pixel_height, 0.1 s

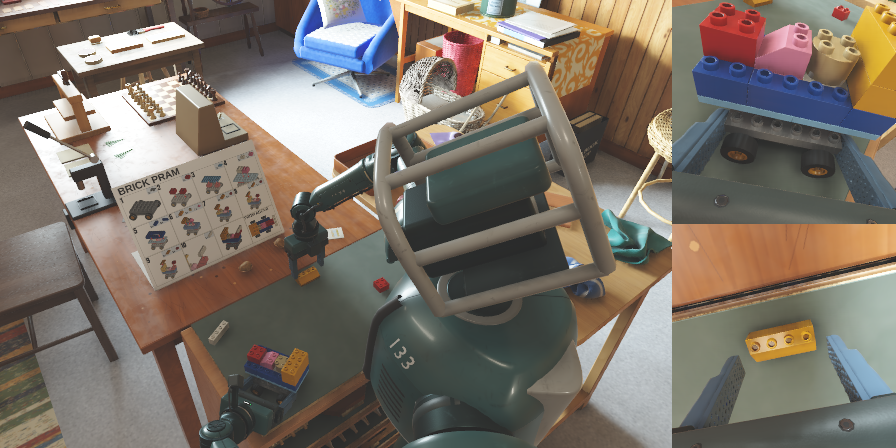R -86 999 1022, -1 100 -1, 80 1 60, 75. L -152 1017 656, 37 44 82, 91 -1 -41, 95. Base. Camera 1055, -1 64 77, 100 1 0

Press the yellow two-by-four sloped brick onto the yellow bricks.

R306267055500500500500 L270389035499500500488
